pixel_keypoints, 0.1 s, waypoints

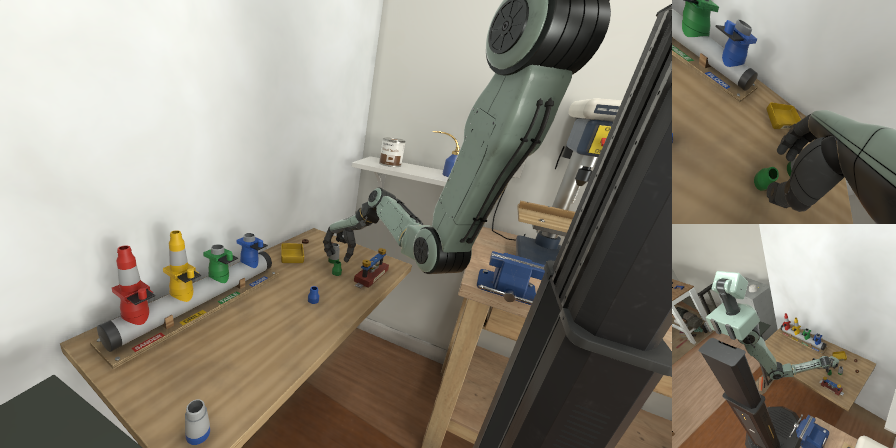R 10 107 1128, -10 92 38, -81 -30 50, 47, tips 20 23 149, 31 89 150, 8 89 150, -13 48 79. Base. Camera 610, 10 -92 -38

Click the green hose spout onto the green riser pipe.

R504508511508557512494550508t500505499i500498499m500498500r500501500 B500500500
